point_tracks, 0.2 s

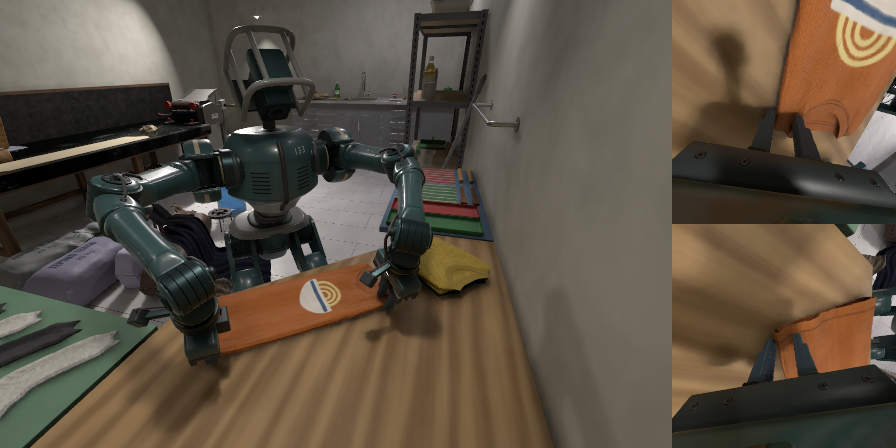R -238 237 595, -12 70 70, -36 -69 63, 25. L 114 170 722, -12 71 70, -36 -68 64, 25. Base. Camera 1300, -1 -90 -44
0: (197.3, 316.9, 0.511)
1: (210.2, 359.9, 0.581)
2: (207.7, 337.3, 0.609)
10: (398.0, 265.0, 0.638)
11: (380.2, 289.2, 0.736)
12: (389.3, 305.7, 0.707)
base: (0.000, 0.000, 0.000)

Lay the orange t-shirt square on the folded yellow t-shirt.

0: (196.8, 314.6, 0.509)
1: (209.4, 359.1, 0.577)
2: (207.1, 336.6, 0.606)
10: (398.5, 263.2, 0.636)
11: (381.0, 288.5, 0.732)
12: (390.3, 304.9, 0.703)
